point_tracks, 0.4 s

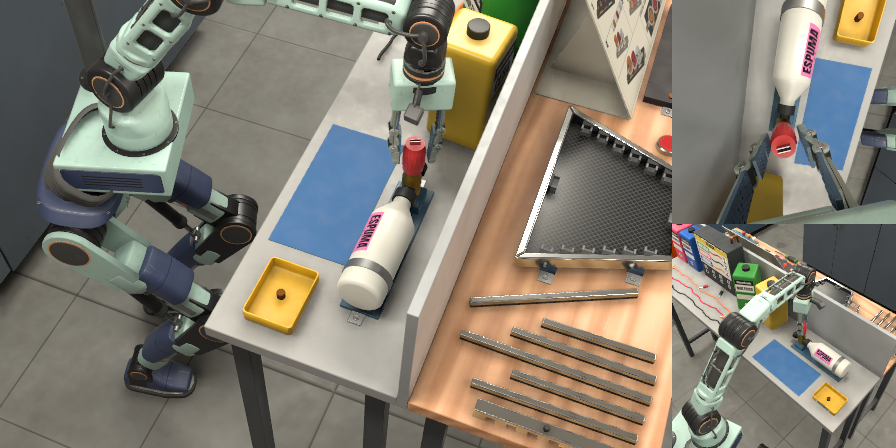R 132 -125 1498, -1 60 80, -100 3 -3, 48. Base. Camera 1278, -1 -60 -80
0: (419.1, 98.1, 1.402)
1: (433.1, 148.4, 1.499)
2: (393.3, 149.5, 1.497)
base: (0.000, 0.000, 0.000)

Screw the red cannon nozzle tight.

0: (419.0, 98.2, 1.402)
1: (433.1, 147.9, 1.500)
2: (393.4, 150.1, 1.496)
